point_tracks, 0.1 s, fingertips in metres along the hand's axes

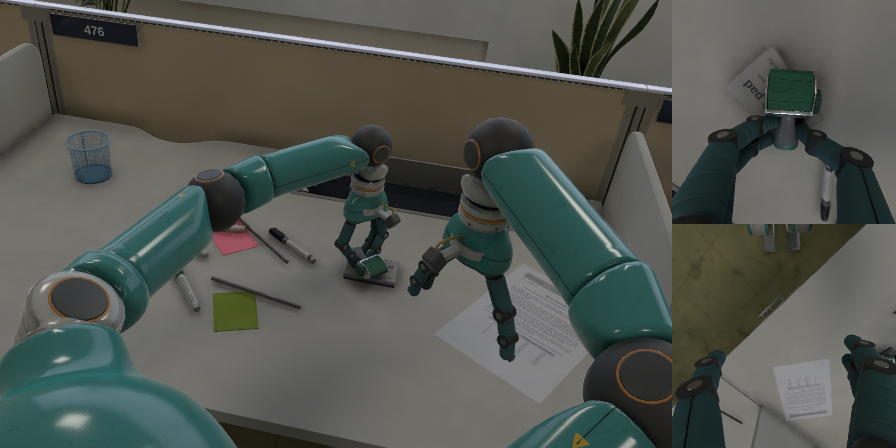R 159 114 860, -6 82 57, -62 -48 62, 126, tips 0 -75 146, 12 74 147, -12 74 147. L 47 57 1306, -6 82 57, -79 31 -52, 17, tips 0 20 145, 12 -11 146, -12 -17 146. Camera 1576, 6 -82 -57
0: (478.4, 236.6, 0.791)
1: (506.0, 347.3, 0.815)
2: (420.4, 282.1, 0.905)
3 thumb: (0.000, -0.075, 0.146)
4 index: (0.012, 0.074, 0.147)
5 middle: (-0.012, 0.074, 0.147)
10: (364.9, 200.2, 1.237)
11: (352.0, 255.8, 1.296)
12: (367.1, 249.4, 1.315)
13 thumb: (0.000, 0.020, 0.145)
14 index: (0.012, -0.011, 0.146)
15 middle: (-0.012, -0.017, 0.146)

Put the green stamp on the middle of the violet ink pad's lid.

0: (478.4, 236.6, 0.791)
1: (505.9, 347.3, 0.815)
2: (420.3, 282.1, 0.905)
10: (365.0, 200.6, 1.237)
11: (355.2, 254.9, 1.300)
12: (364.2, 251.1, 1.311)
13 thumb: (0.000, 0.012, 0.142)
14 index: (0.012, -0.004, 0.143)
15 middle: (-0.012, -0.010, 0.144)
